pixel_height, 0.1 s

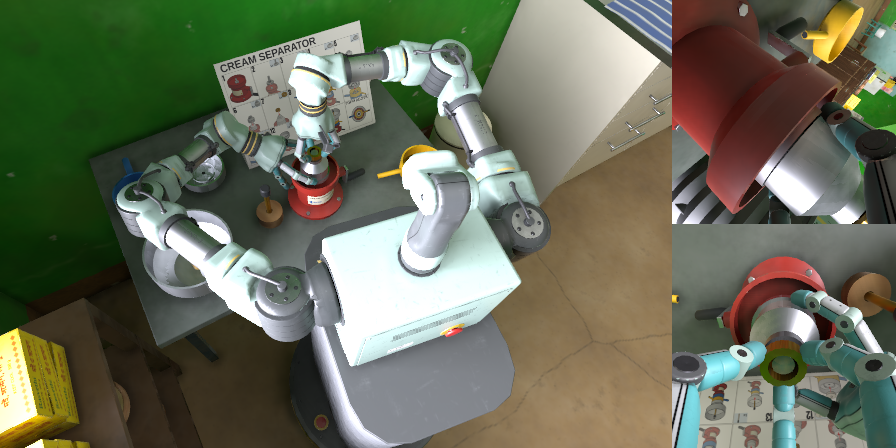R -29 851 669, 0 100 0, -99 0 13, 29, tips 0 -24 146, 20 11 146, -18 10 146. L -40 933 671, 87 49 -11, 35 -43 83, 116, tips 0 42 155, 97 -56 128, -37 -27 149. Base. Camera 1055, 3 88 48, 100 -3 0

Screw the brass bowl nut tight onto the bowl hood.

R313150205500488500501t500499500i501501500m499501500 L309171117500500501485t500470494i501499499m521520494 B500500500
